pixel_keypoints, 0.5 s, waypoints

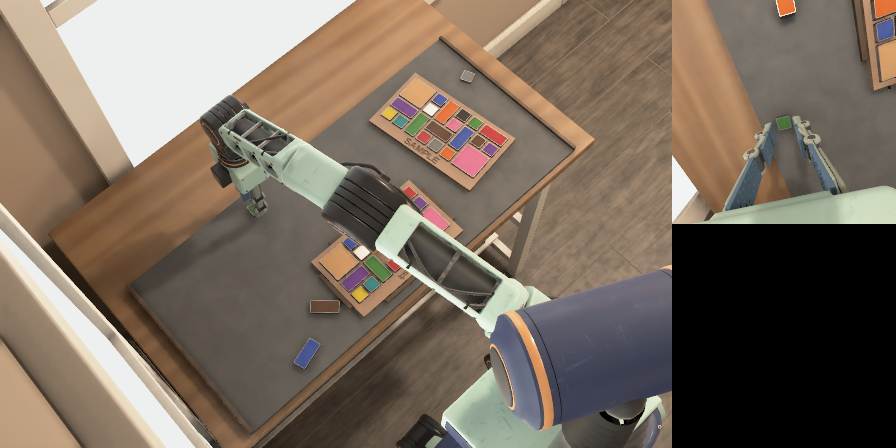R -161 -46 1688, 7 43 90, 61 70 -38, 32. Base. Camera 1547, -7 -43 -90

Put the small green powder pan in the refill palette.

R408424511 B500500500
